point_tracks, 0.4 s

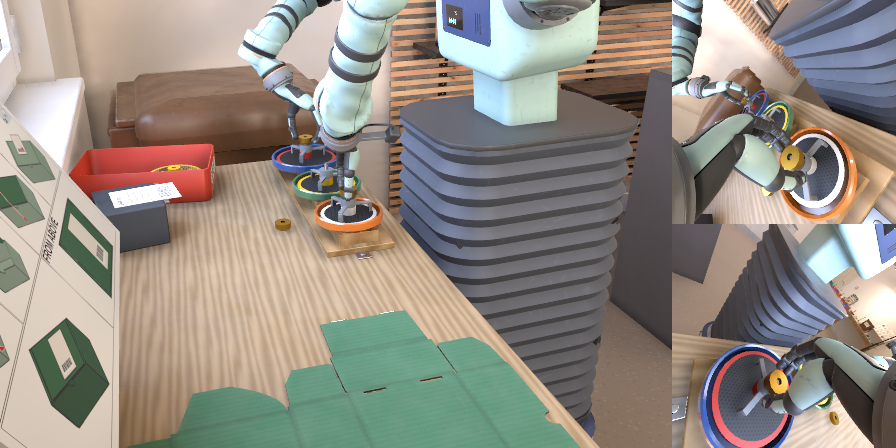R -65 -186 1441, 2 91 41, 86 20 -47, 37, tips 13 15 104, 20 64 106, 6 64 105. L 19 -61 1172, 2 91 42, 7 42 -91, 38, tips 12 -14 104, 20 -65 105, 5 -64 105. Base. Camera 529, -2 -91 -42
0: (302.4, 78.7, 1.392)
1: (293.3, 133.4, 1.455)
2: (315.9, 137.0, 1.428)
3: (0.013, 0.015, 0.104)
4: (0.020, 0.064, 0.106)
5: (0.006, 0.064, 0.105)
10: (345.1, 119.9, 1.122)
11: (347.7, 193.8, 1.146)
12: (344.7, 181.5, 1.198)
13: (0.012, -0.014, 0.104)
14: (0.020, -0.065, 0.105)
15: (0.005, -0.064, 0.105)
base: (0.000, 0.000, 0.000)

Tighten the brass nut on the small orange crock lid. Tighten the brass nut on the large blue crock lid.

0: (302.4, 78.8, 1.389)
1: (291.6, 136.7, 1.433)
2: (317.7, 133.6, 1.448)
3: (0.012, 0.014, 0.104)
10: (345.8, 119.7, 1.121)
11: (360.1, 191.0, 1.155)
12: (333.2, 183.6, 1.188)
14: (0.020, -0.064, 0.105)
15: (0.005, -0.065, 0.105)
